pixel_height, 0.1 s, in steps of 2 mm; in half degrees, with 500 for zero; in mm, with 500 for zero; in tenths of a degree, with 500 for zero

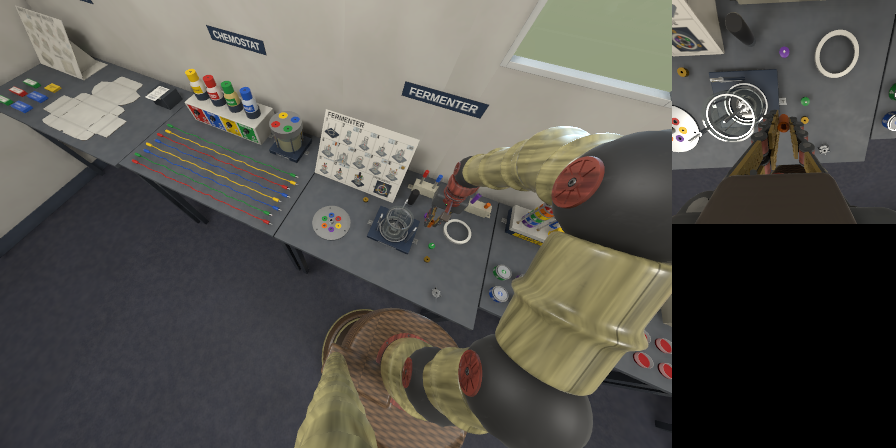R 351 746 374, 1 100 0, 90 -1 -43, 16. Base. Camera 1721, 0 90 44, 100 0 0

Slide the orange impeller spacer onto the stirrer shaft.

R420213497500500501497 B500500500
